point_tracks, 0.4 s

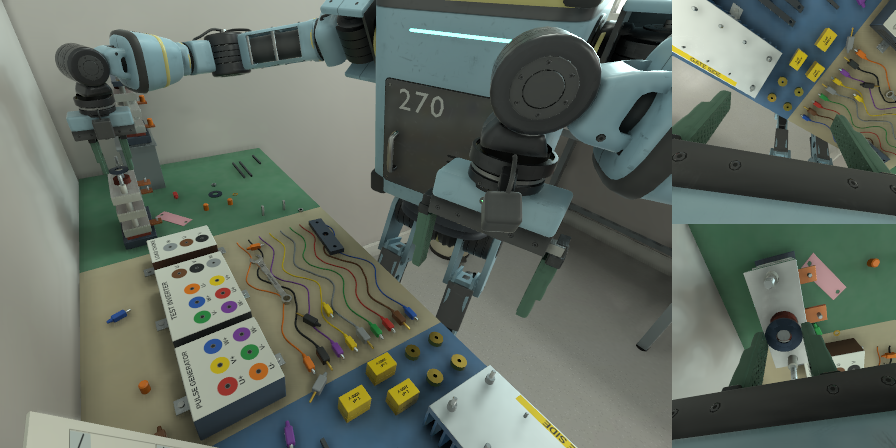R -488 -130 776, -4 82 56, 86 -26 45, 38. L 149 59 388, -4 82 56, -78 -38 50, 110. Base. Camera 529, 4 -82 -56
0: (97.9, 110.7, 0.708)
1: (101.4, 167.3, 0.763)
2: (130.9, 162.5, 0.788)
10: (502.1, 179.7, 0.320)
11: (416.3, 251.3, 0.420)
12: (530.1, 304.6, 0.356)
base: (0.000, 0.000, 0.000)

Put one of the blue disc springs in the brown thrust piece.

0: (100.7, 118.1, 0.717)
1: (106.5, 173.0, 0.774)
2: (130.6, 168.9, 0.795)
10: (502.1, 179.5, 0.320)
11: (416.3, 251.2, 0.420)
12: (530.1, 304.4, 0.356)
